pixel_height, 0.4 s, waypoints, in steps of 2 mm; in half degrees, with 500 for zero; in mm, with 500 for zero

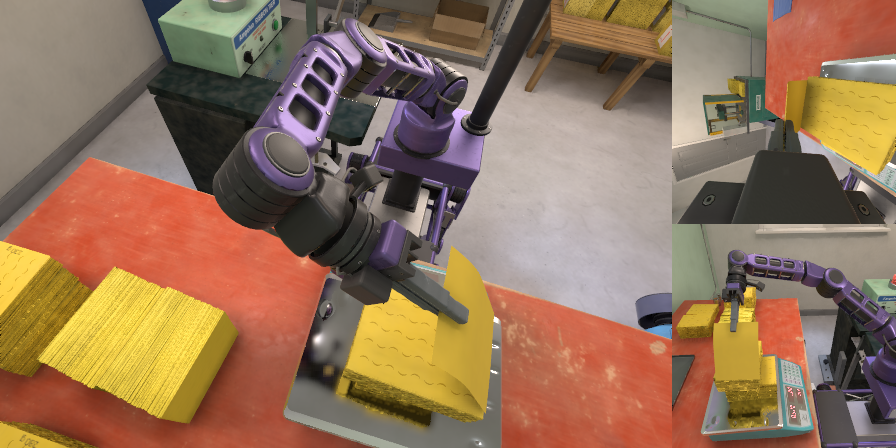R 141 355 120, 79 56 -27, -53 83 19, 2. Camera 1539, 4 84 54, 100 -4 0

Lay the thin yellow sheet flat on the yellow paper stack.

R402313568503500510498
